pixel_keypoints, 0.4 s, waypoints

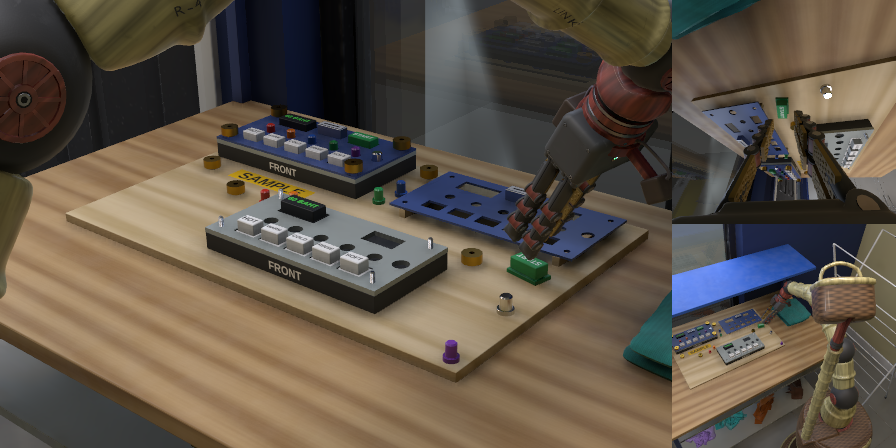R 220 2 1174, -24 58 78, -80 34 -49, 33. Base. Camera 589, -3 -91 -42

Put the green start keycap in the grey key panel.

R753417515720510511686531510 B500500500
